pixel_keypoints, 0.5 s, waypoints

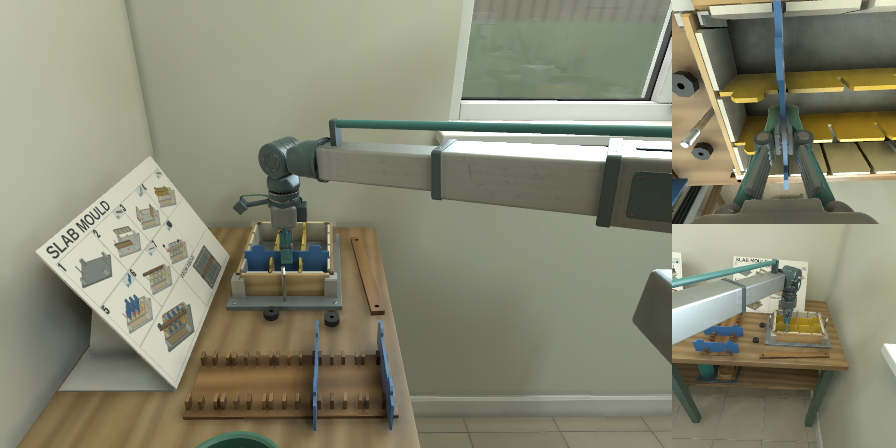R -108 70 959, -1 89 45, -1 -45 89, 3. Base. Camera 567, 1 -89 -45

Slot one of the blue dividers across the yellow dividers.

R448485509450562504451551513 B500500500
